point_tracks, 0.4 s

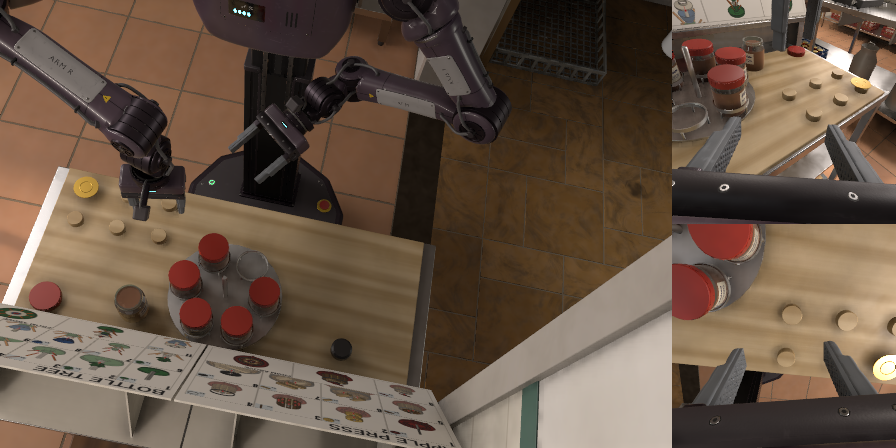R -341 -35 1303, -13 43 90, -99 -2 -13, 73. L -182 -127 1392, -76 65 -4, -64 -73 25, 79. Base. Camera 2227, 13 -42 -90
0: (150.8, 174.4, 1.196)
1: (182.7, 205.6, 1.309)
2: (133.1, 204.3, 1.297)
10: (291.1, 123.8, 1.397)
11: (232.2, 144.4, 1.404)
12: (261.3, 178.5, 1.380)
base: (0.000, 0.000, 0.000)

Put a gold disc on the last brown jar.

0: (110.7, 160.5, 1.237)
1: (144.8, 193.8, 1.348)
2: (97.0, 188.6, 1.340)
10: (290.9, 123.7, 1.396)
11: (232.1, 144.4, 1.404)
12: (261.2, 178.4, 1.379)
